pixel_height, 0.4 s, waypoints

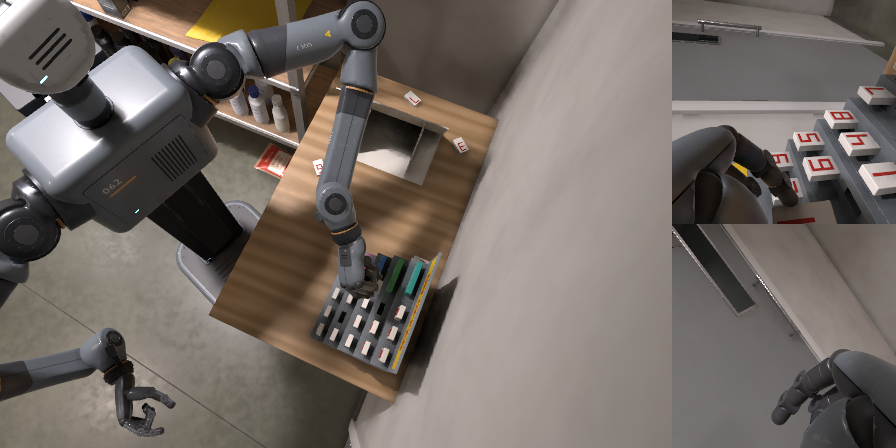R -395 1030 -130, 93 21 -29, -26 -14 -95, 23, tips 16 19 123, 26 74 125, 6 44 75, -13 40 67. L 86 914 155, 68 68 -26, 30 6 95, 13, tips 17 -26 123, 25 -66 124, 6 -45 64, -14 -43 57. Base. Camera 1145, 0 95 31, 100 0 0

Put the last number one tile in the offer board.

R162416116500500500501t500500500i500500500m500500500r500500500 L380301207479500484487t503484496i499515495m500500500r500500500 B500500500
